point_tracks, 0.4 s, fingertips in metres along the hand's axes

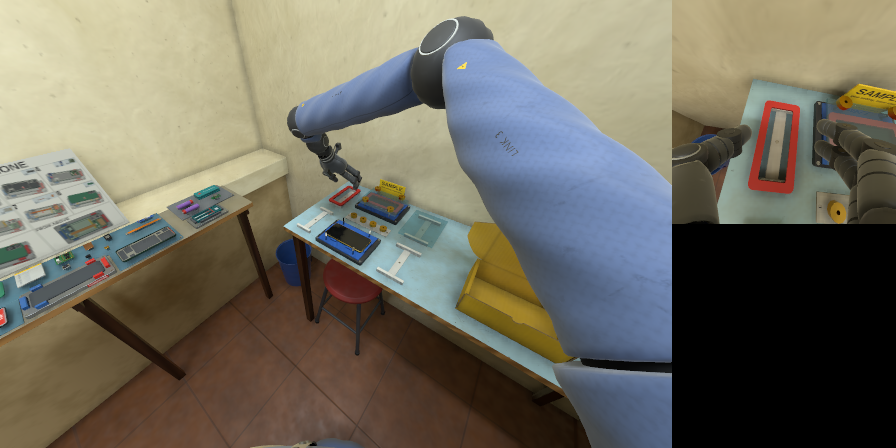R 40 -187 978, 39 34 85, 83 26 -49, 84, tips 0 -54 176, 15 53 178, -15 53 178. Base. Camera 582, 0 -76 -65
0: (333.2, 164.6, 0.875)
1: (334.2, 178.1, 1.003)
2: (354.6, 182.2, 0.952)
3 thumb: (0.000, -0.054, 0.176)
4 index: (0.015, 0.053, 0.178)
5 middle: (-0.015, 0.053, 0.178)
base: (0.000, 0.000, 0.000)

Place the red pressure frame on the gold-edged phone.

0: (332.9, 168.8, 0.890)
1: (334.5, 180.9, 1.019)
2: (354.4, 185.5, 0.966)
base: (0.000, 0.000, 0.001)
